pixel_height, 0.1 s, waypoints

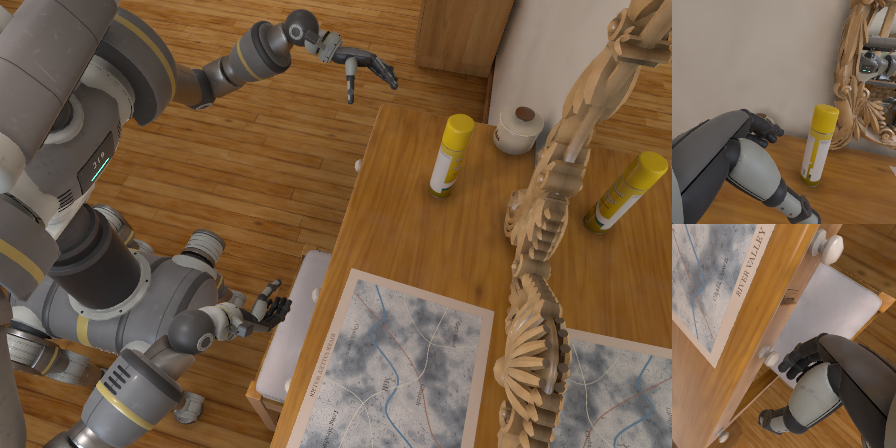R -103 806 372, 54 10 83, 22 94 -26, 45, tips 13 10 104, 18 68 105, 3 68 105, -10 69 102, -23 70 92. L 82 636 765, 34 61 -72, -94 20 -28, 81, tips 13 10 103, 18 -89 104, 3 -90 105, -11 -90 102, -24 -88 86. Camera 940, 0 83 56, 100 -1 0

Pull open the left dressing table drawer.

R279294114521516504501t500499500i500500500m500500500r500500500l499501501 L378096290488494497500
